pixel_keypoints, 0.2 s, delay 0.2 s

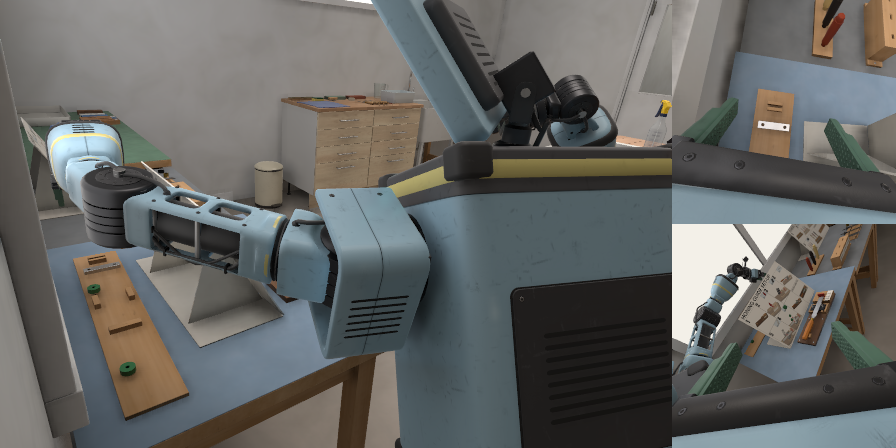R 257 -191 878, -94 22 27, 27 -2 96, 110. L -561 -62 988, -38 49 79, 85 -15 50, 106. Base. Camera 567, 7 -92 -39

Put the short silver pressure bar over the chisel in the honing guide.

R686333500 L259477545289509540230522539 B500500500
